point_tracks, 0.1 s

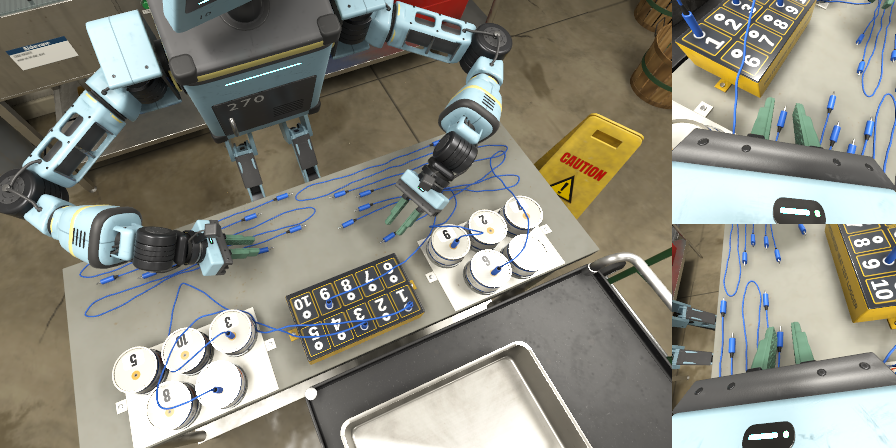R -193 51 859, 70 2 71, 43 79 -45, 22. L 140 3 892, -56 75 35, -65 -66 39, 27. Base. Camera 876, -1 -44 -90
0: (199.0, 246.5, 0.774)
1: (246.8, 238.0, 0.869)
2: (252.8, 252.9, 0.850)
10: (427.6, 183.8, 0.850)
11: (387.7, 217.6, 0.901)
12: (401.9, 230.8, 0.883)
base: (0.000, 0.000, 0.000)

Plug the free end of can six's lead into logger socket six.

0: (202.6, 249.6, 0.809)
1: (250.4, 238.2, 0.896)
2: (255.9, 253.2, 0.879)
10: (425.4, 186.8, 0.875)
11: (386.1, 220.7, 0.916)
12: (400.9, 233.2, 0.901)
